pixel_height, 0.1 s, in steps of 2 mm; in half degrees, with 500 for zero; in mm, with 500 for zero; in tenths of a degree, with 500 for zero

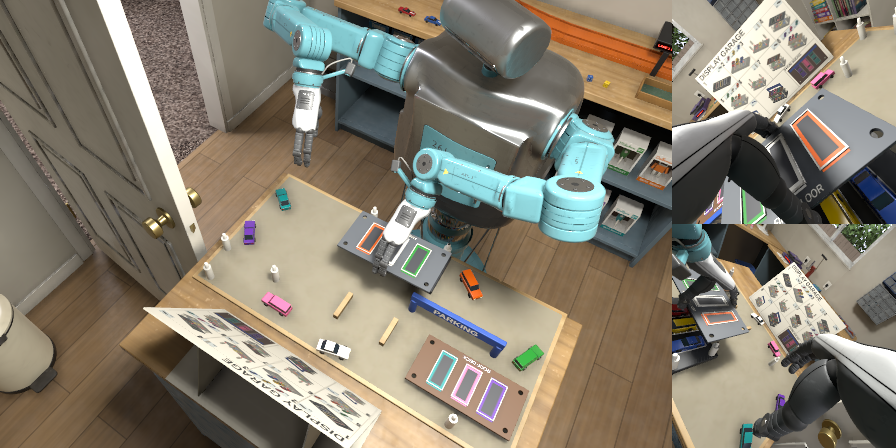R -44 800 803, 0 100 0, -21 0 -98, 80, tips 15 0 124, 21 94 125, 4 94 125. L 148 933 612, 0 100 0, 54 0 84, 96, tips 16 16 120, 21 -113 121, 4 -109 122. Base. Camera 1910, 2 81 59, 100 -2 0

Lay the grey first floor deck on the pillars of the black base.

R308145555500500500501t500500500i500500500m500500500 L399236486501500500500t499496501i500511504m500502501 B500500500
